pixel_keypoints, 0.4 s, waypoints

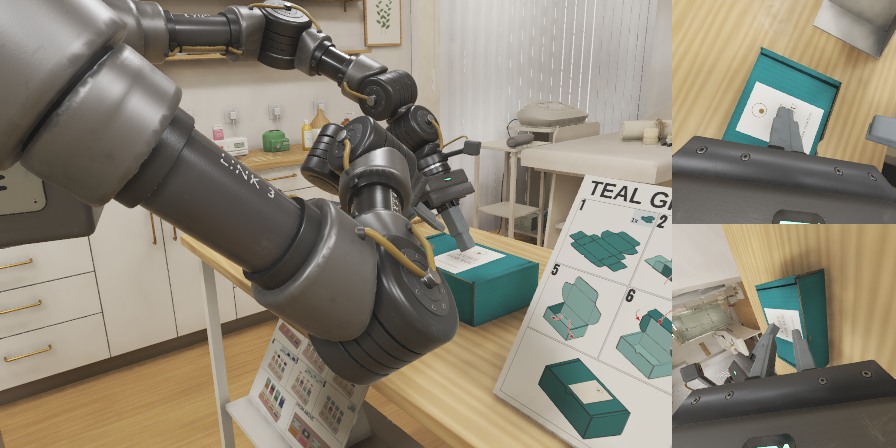R 143 16 809, 69 47 55, -51 86 -10, 23. L 214 31 885, 40 90 -16, -75 22 -63, 0. Base. Camera 1271, -5 -96 -28

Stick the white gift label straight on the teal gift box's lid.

R548432460606481464587525460 L583434484 B500500500
